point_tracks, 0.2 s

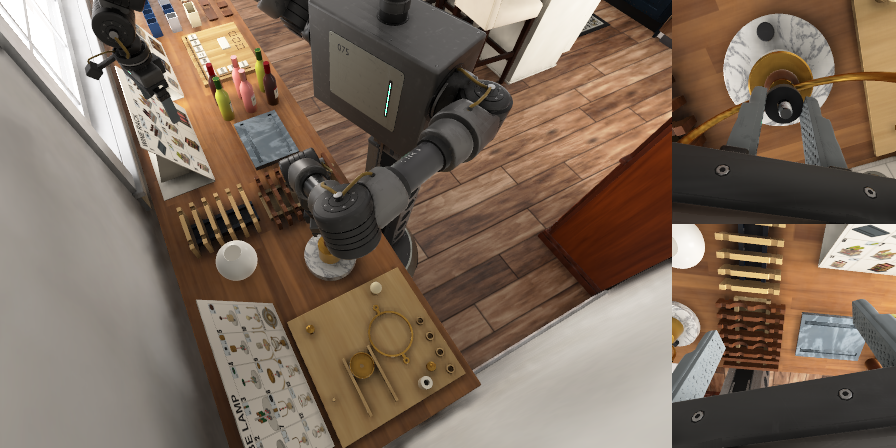R -428 -290 864, 0 49 87, -72 -60 34, 110. L -19 21 1020, 20 49 85, -5 87 -49, 30. Base. Camera 1079, 0 -49 -87
0: (135.6, 60.6, 0.759)
1: (174.8, 117.7, 0.842)
2: (145.1, 91.5, 0.886)
10: (318.5, 208.6, 0.919)
11: (328.1, 238.2, 1.008)
12: (329.0, 222.8, 1.033)
base: (0.000, 0.000, 0.000)

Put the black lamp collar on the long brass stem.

0: (135.5, 60.6, 0.760)
1: (174.7, 117.7, 0.843)
2: (145.0, 91.6, 0.886)
10: (318.4, 208.9, 0.920)
11: (327.9, 240.2, 1.006)
12: (329.1, 221.2, 1.037)
